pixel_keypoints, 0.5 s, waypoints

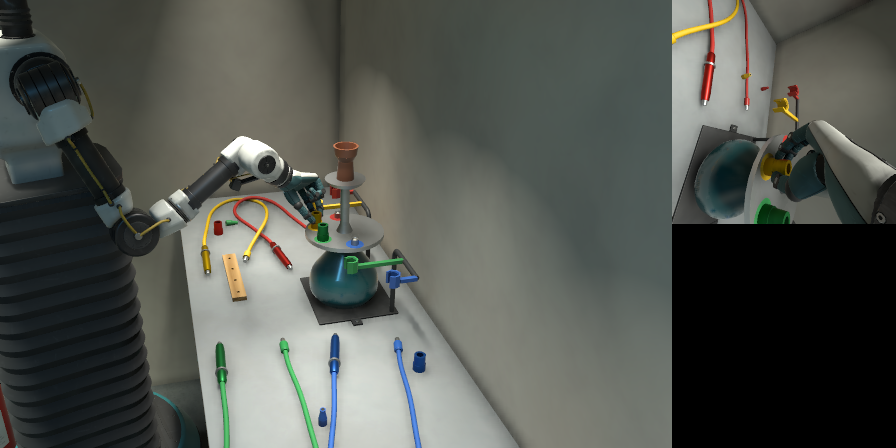R -53 -20 1627, 51 83 24, 29 -43 86, 16, tips 16 30 124, 23 59 125, 6 62 125, -10 40 64, -21 39 57. Base. Camera 922, 1 -90 -44

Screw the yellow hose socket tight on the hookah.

R467415522475487507483485494t503533486i497484494m499480490r500500496l500500496 B500500500
